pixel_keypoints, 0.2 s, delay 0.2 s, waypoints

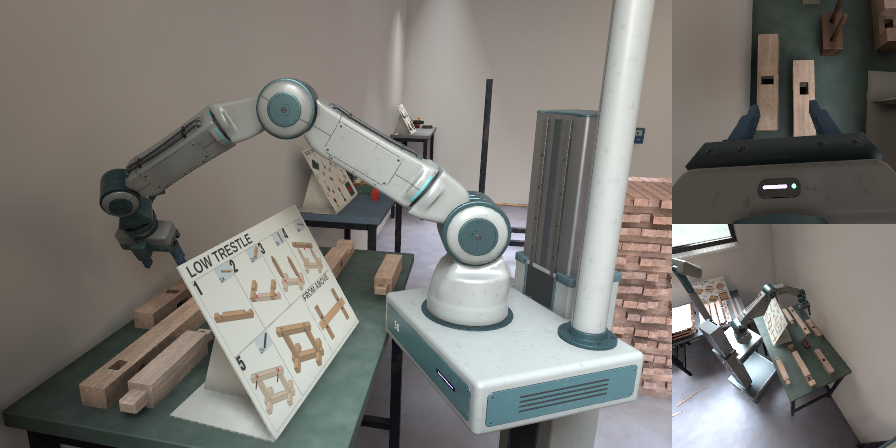R -372 84 1118, 11 63 76, 98 4 -17, 71. Base. Camera 526, 0 -96 -27

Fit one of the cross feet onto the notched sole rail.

R300523515303574512340579509 B501500500
